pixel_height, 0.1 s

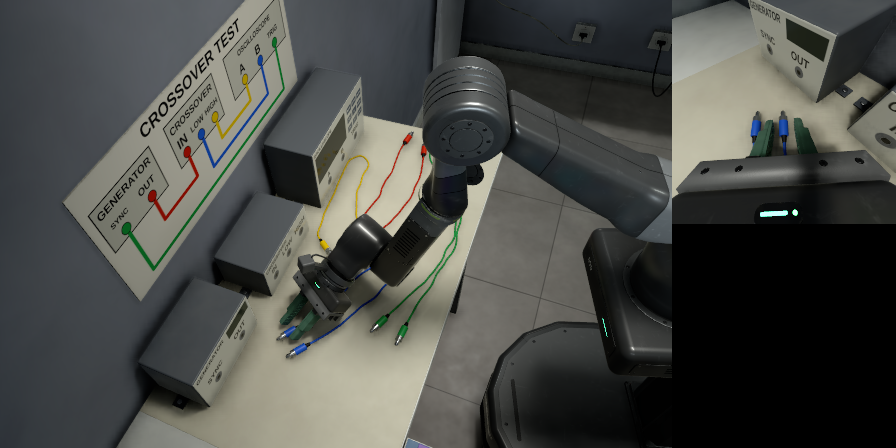R -165 919 457, -66 62 -43, -54 0 84, 28. Camera 938, -7 80 60, 100 9 0

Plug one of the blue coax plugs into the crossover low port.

R292326017
